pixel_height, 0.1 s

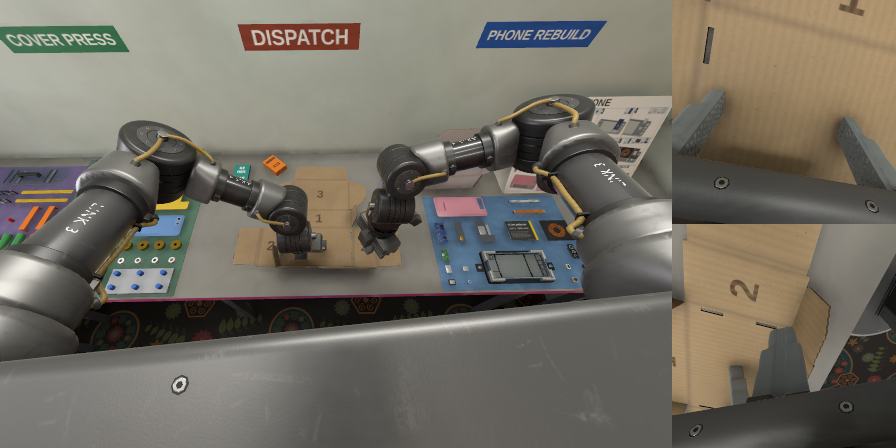R 89 640 291, -11 99 0, 47 5 -88, 0. L -92 715 333, 0 95 32, 100 0 -1, 98. Base. Head -6 60. Camera 732, 0 87 50, 100 0 0

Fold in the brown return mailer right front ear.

R372271062484544506500 L305248003498500500501
